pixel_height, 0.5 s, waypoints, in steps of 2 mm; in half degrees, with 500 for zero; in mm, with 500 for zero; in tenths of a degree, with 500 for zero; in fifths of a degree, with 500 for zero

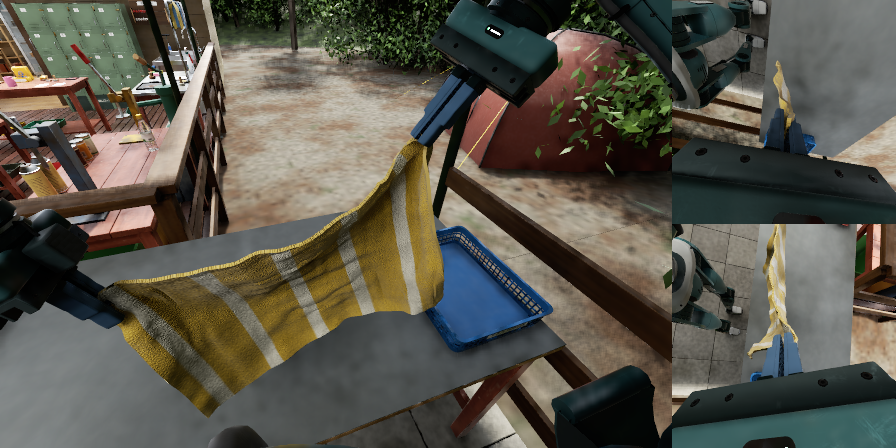R 108 117 328, -54 84 -4, -55 -31 77, 3. L -268 284 192, 34 94 6, -30 4 95, 3. Base. Head -18 38. Camera 1446, 0 62 79, 100 0 0

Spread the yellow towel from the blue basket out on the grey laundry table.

R428161649484515494497 L072314592493500510497
